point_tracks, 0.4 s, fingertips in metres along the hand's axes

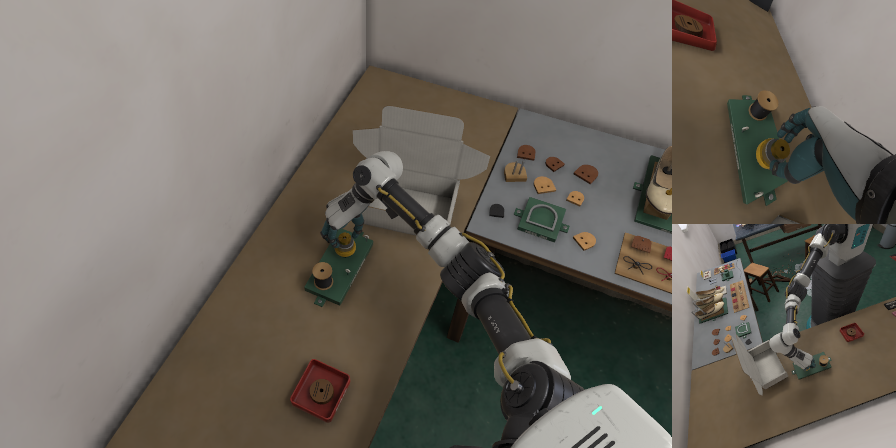R 22 33 1399, 4 58 81, -93 32 -18, 37, tips 15 21 125, 24 73 126, 6 73 126, -10 40 66, -21 39 60. Base. Camera 2051, -4 -58 -82
0: (342.6, 207.3, 1.301)
1: (354.6, 232.8, 1.404)
2: (333.3, 240.2, 1.393)
3 thumb: (0.015, 0.021, 0.125)
4 index: (0.024, 0.073, 0.126)
5 middle: (0.006, 0.073, 0.126)
6 ring: (-0.010, 0.040, 0.066)
7 little: (-0.021, 0.039, 0.060)
base: (0.000, 0.000, 0.000)

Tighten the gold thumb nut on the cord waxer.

0: (342.5, 207.2, 1.302)
1: (352.6, 233.7, 1.403)
2: (335.4, 239.2, 1.395)
3 thumb: (0.015, 0.027, 0.125)
4 index: (0.024, 0.067, 0.126)
5 middle: (0.006, 0.067, 0.126)
7 little: (-0.021, 0.039, 0.059)
